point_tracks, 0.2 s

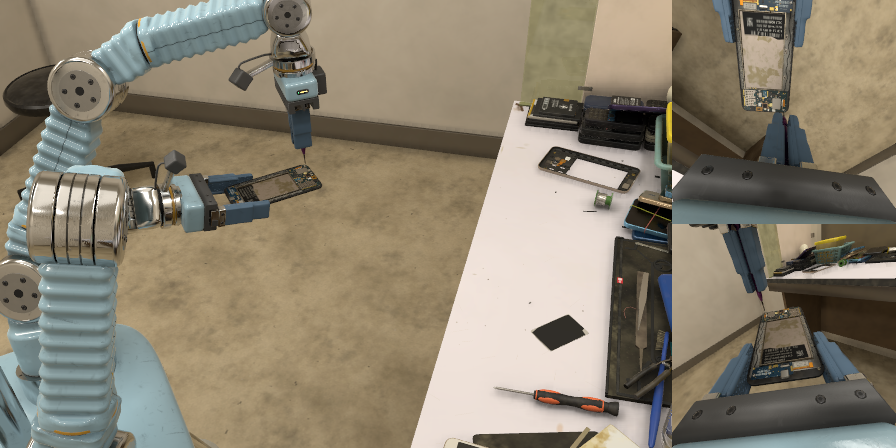R -134 -46 1167, 91 -13 40, 40 55 -73, 75. L -57 -141 1180, 6 78 62, -29 -58 76, 7. Camera 695, -6 -78 -62
0: (178.2, 203.4, 1.119)
1: (242.9, 180.0, 1.202)
2: (261.7, 210.3, 1.133)
10: (293.0, 69.7, 1.106)
11: (298.3, 132.9, 1.191)
12: (302.4, 141.0, 1.170)

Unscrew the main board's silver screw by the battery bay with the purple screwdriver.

0: (178.1, 203.4, 1.119)
1: (243.8, 181.4, 1.198)
2: (260.6, 208.5, 1.136)
10: (293.4, 69.0, 1.107)
11: (302.1, 133.0, 1.188)
12: (299.2, 139.5, 1.173)
